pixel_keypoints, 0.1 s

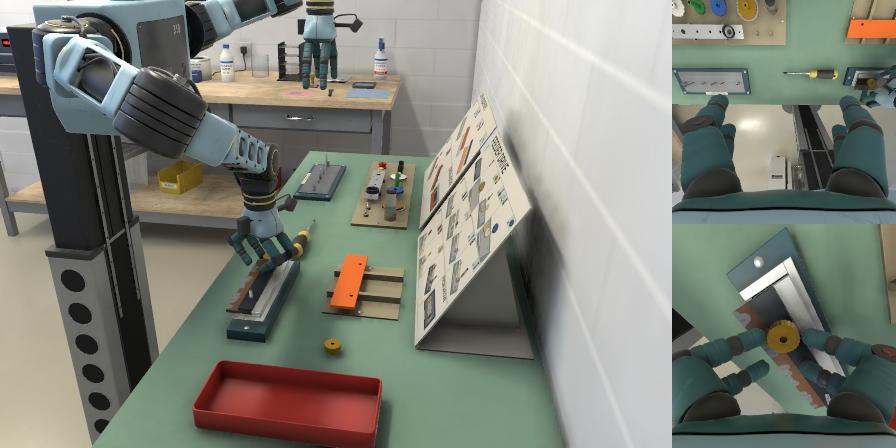R -141 87 1097, 0 91 41, 77 26 -59, 31, tips 19 -23 109, 19 24 109, -19 23 109, -19 -23 109. L -34 -325 1253, 0 91 41, -17 41 -90, 112, tips 19 66 131, 19 -66 131, -19 -66 131, -19 66 131. Base. Camera 577, 0 -91 -41

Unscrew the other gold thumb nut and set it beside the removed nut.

R422478509424554513426570504t500500500i500500500m500500500r500500500 L484196500 B500500500
